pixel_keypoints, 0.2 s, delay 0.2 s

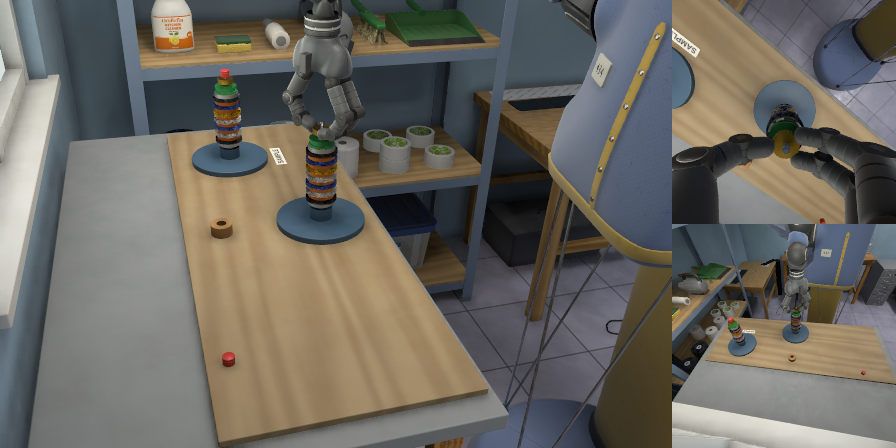R -28 -163 1200, -3 86 50, 78 34 -53, 20, tips 0 -22 158, 15 21 159, -15 19 160. Base. Camera 668, 2 -86 -51

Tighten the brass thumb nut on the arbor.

R485266501483359501485367501t500511494i500489495m500489495
